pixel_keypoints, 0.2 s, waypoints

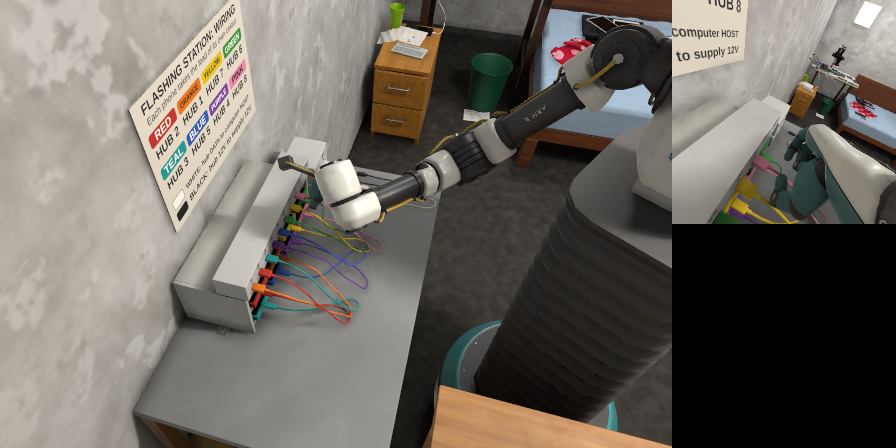R -48 -63 1118, -30 53 80, 21 -78 59, 11, tips 17 29 106, 17 65 108, 6 43 74, -10 40 65, -22 39 59. Base. Camera 1768, 0 -65 -76

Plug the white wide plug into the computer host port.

R502405497482466491485448496t500499500i500500500m500500500r500500501l501500501
